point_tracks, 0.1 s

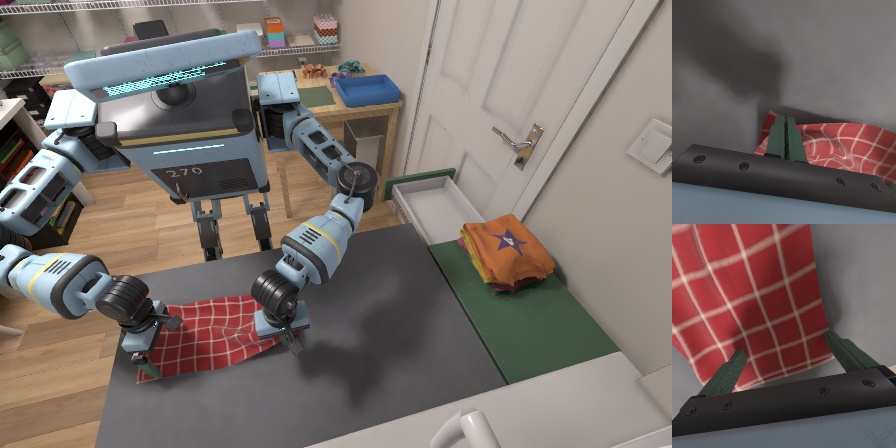R -430 308 771, 2 75 66, 9 65 -75, 110. L -117 277 749, 0 69 72, -97 18 -18, 2. Base. Camera 1553, 0 -69 -73
0: (141.0, 320.4, 0.692)
1: (169.8, 323.6, 0.820)
2: (152.5, 373.6, 0.722)
10: (280.2, 313.8, 0.663)
11: (281.6, 338.9, 0.747)
12: (290.9, 336.5, 0.751)
base: (0.000, 0.000, 0.000)

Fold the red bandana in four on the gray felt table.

0: (141.2, 320.6, 0.693)
1: (169.9, 324.1, 0.820)
2: (152.6, 373.9, 0.722)
10: (277.6, 304.2, 0.652)
11: (279.4, 330.6, 0.737)
12: (288.8, 328.3, 0.741)
